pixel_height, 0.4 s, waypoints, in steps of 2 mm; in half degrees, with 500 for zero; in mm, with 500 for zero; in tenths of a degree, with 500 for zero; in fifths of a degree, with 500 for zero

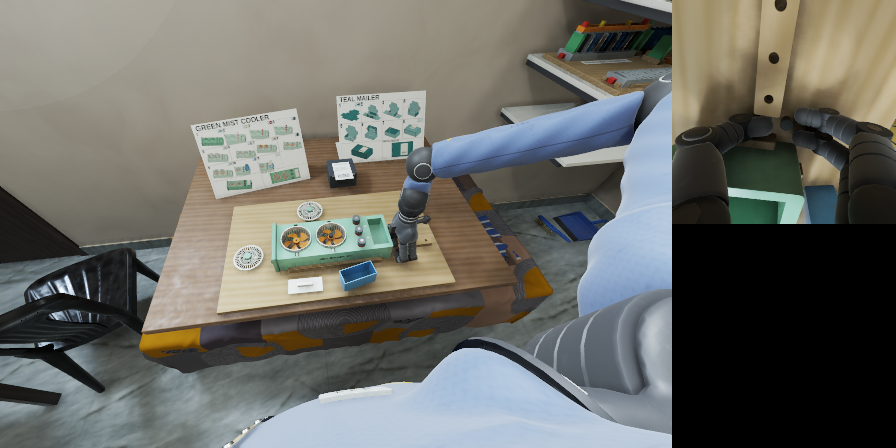R 215 763 517, 0 100 0, 24 0 -97, 23, tips 0 -24 159, 15 21 160, -15 21 160. Base. Head -18 50. Camera 1586, 0 77 64, 100 0 0

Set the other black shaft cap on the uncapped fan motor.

R396250410500500500483t500510495i500490496m500490496 B500500500 E499500
